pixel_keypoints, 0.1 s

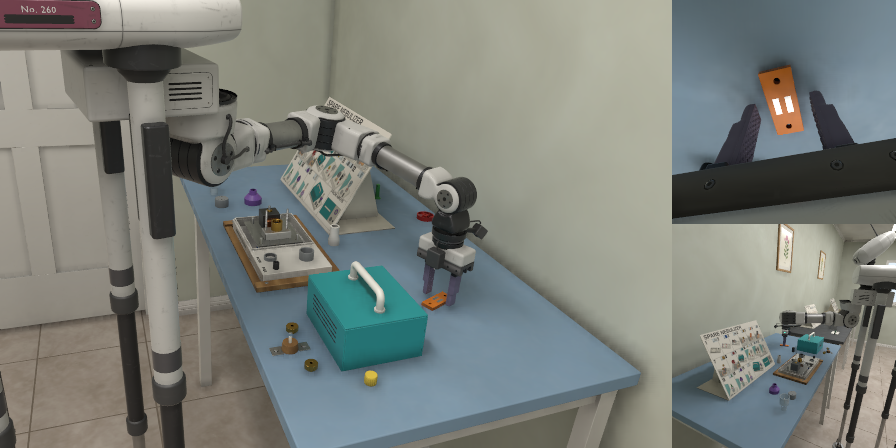R 219 147 1244, -7 91 41, 68 34 -65, 50. Base. Camera 1490, 7 -91 -41

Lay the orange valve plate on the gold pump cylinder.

R609533504588598503614618504 B500500500
